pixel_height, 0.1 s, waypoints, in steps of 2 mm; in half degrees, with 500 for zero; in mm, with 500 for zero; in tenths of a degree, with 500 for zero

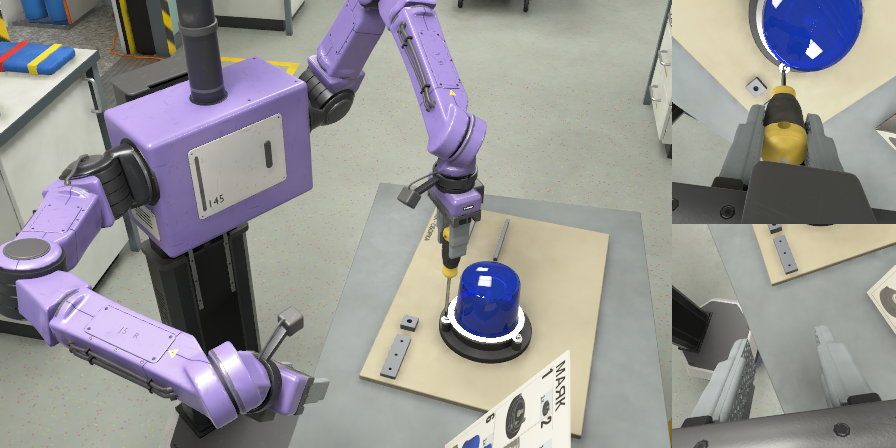R -70 782 661, 36 71 61, 86 0 -50, 50. L 172 783 953, 4 100 1, 33 0 -94, 32. Base. Camera 1864, -2 61 79, 100 3 0

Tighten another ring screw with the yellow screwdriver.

R301381541500500500500 L451244538500501501468 B500500500
